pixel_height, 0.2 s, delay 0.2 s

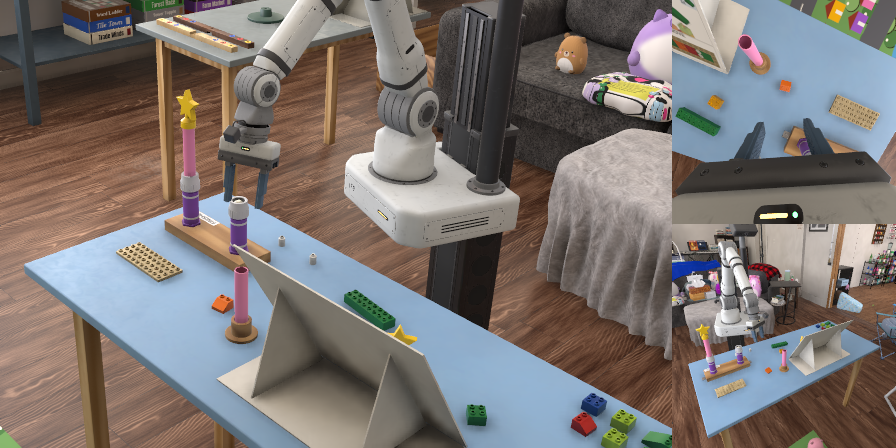R -144 817 1633, -10 98 -18, -95 -4 30, 55. Camera 1035, 2 47 88, 100 -5 0

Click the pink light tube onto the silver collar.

R247222216481502503500
